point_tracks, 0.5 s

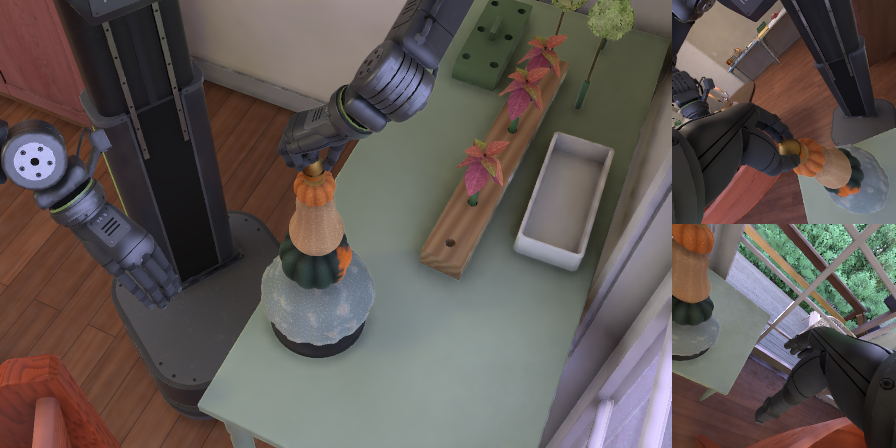R -244 58 943, 0 57 82, 84 45 -31, 81, tips 13 -10 103, 18 89 104, 3 89 105, -11 91 102, -24 88 86. L -29 -82 988, -1 59 81, 98 18 -12, 20, tips 14 -23 104, 20 -55 105, 5 -56 106, -8 -35 47, -18 -35 43. Base. Camera 1179, 0 -58 -82
0: (119.1, 214.0, 0.845)
1: (111.8, 250.7, 0.959)
2: (172.1, 288.3, 0.928)
3: (0.013, -0.010, 0.103)
4: (0.018, 0.089, 0.104)
5: (0.003, 0.089, 0.105)
6: (-0.011, 0.091, 0.102)
7: (-0.024, 0.088, 0.086)
10: (311.1, 95.6, 0.891)
11: (327.7, 163.9, 0.985)
12: (298.3, 158.7, 0.990)
13: (0.014, -0.023, 0.104)
14: (0.020, -0.055, 0.105)
15: (0.005, -0.056, 0.106)
16: (-0.008, -0.035, 0.047)
17: (-0.018, -0.035, 0.043)
base: (0.000, 0.000, 0.000)

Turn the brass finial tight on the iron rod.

0: (119.4, 213.7, 0.845)
1: (112.2, 250.5, 0.959)
2: (172.5, 288.0, 0.928)
3: (0.013, -0.011, 0.103)
4: (0.018, 0.090, 0.104)
5: (0.003, 0.090, 0.105)
7: (-0.023, 0.088, 0.085)
10: (310.5, 96.4, 0.889)
11: (313.8, 169.1, 0.980)
12: (310.6, 154.6, 0.994)
13: (0.015, -0.041, 0.098)
14: (0.019, -0.048, 0.103)
15: (0.005, -0.045, 0.102)
16: (-0.009, -0.035, 0.047)
17: (-0.018, -0.035, 0.042)
